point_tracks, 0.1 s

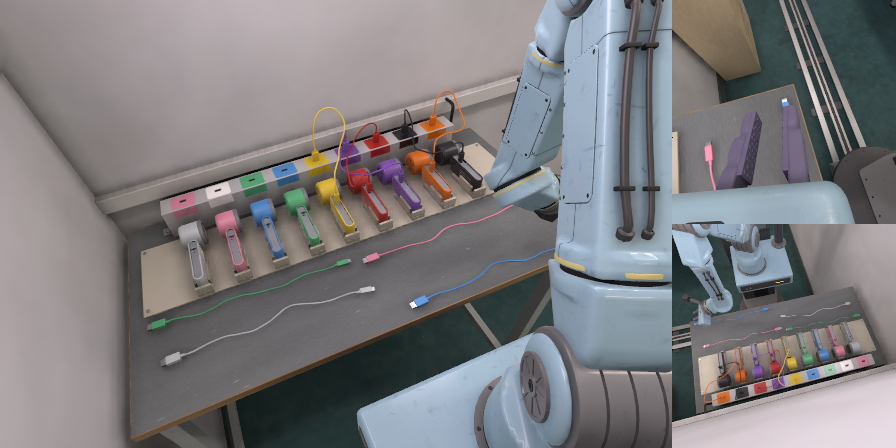R 458 -31 702, 86 21 47, 24 64 -73, 22. Base. Camera 640, -8 -67 -73
0: (542.9, 190.3, 0.646)
1: (574.1, 199.7, 0.717)
2: (590.2, 213.4, 0.686)
base: (0.000, 0.000, 0.000)

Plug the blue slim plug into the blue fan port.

0: (557.5, 209.5, 0.647)
1: (579.8, 212.9, 0.728)
2: (597.5, 227.2, 0.700)
